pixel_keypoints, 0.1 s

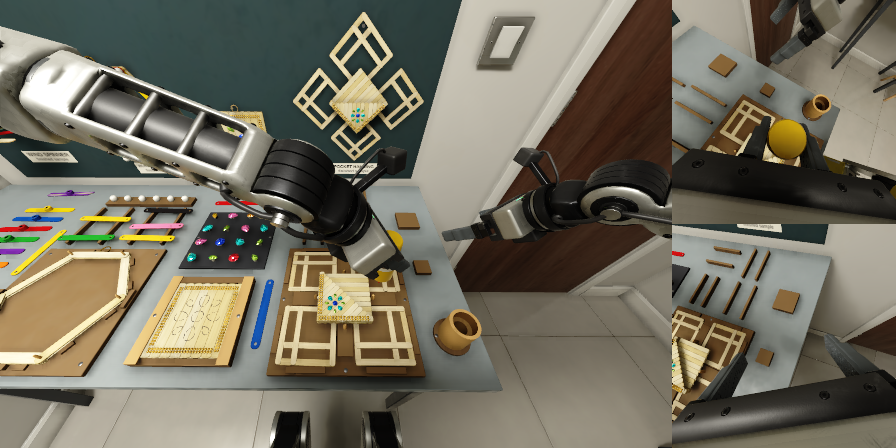R 273 1 460, -31 18 93, 86 -36 36, 108. L 89 45 350, 61 40 69, 31 68 -67, 36. Base. Head 0 46. Camera 470, 0 -70 -72

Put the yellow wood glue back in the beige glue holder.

R726465509633504511674471507 L556503441603577442584535441 B500500500 E500499
